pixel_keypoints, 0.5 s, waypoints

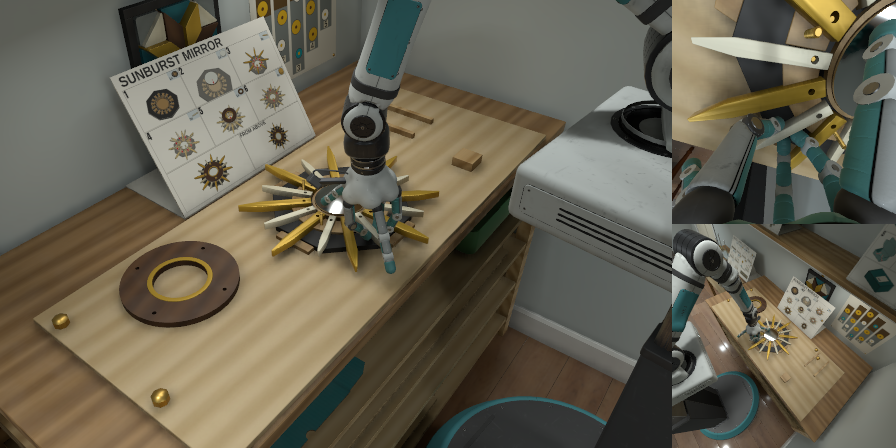R 69 11 1118, 9 74 66, 86 -40 33, 14, tips 0 -13 147, 113 -37 129, 9 14 148, -10 13 149, -113 -37 129. Base. Camera 743, 1 -78 -62

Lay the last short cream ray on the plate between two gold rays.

R534430505532511503540505500t500503499i500500500m500498499r500498499l500500500 B500500500
